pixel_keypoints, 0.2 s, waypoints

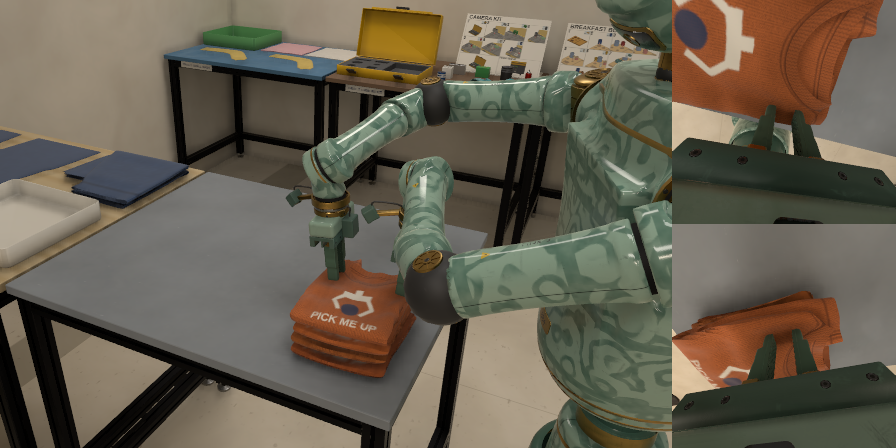R 1 86 1127, 7 91 42, 37 -41 83, 22. L 125 110 1091, -12 87 49, 36 -42 83, 22. Base. Camera 686, 3 -89 -45

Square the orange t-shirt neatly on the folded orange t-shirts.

R495485502495578502504562502 L579509503570584503564601502 B500499500
